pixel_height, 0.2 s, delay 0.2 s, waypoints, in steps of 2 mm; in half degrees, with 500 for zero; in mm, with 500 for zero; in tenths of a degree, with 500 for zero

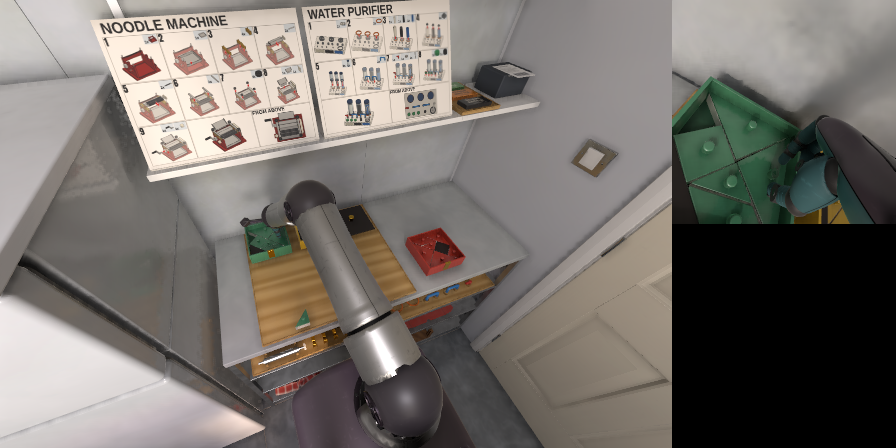R -231 807 695, 2 100 1, -19 -1 98, 13, tips 15 26 125, 15 66 126, 7 43 72, -10 40 63, -22 40 57. Base. Camera 1697, 0 74 67, 100 0 0

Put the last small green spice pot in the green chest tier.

R278230459500500500499t500502500i500501500m500500501r500500502l500500500 B500500500
